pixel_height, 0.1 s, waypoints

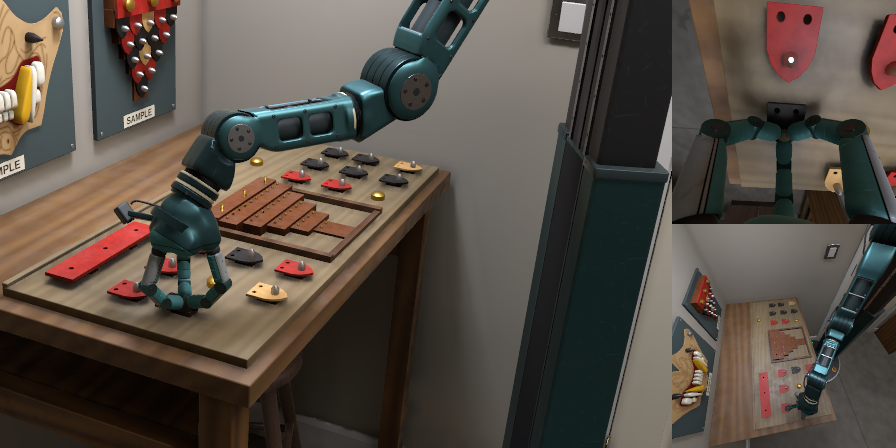R -166 575 1032, 0 100 0, 74 0 67, 10, tips 0 -13 137, 12 7 137, -11 6 137. Base. Camera 601, 3 39 92, 100 -7 0

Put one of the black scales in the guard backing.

R185298034500500500490t500505496i492495494m507496494 B500500501
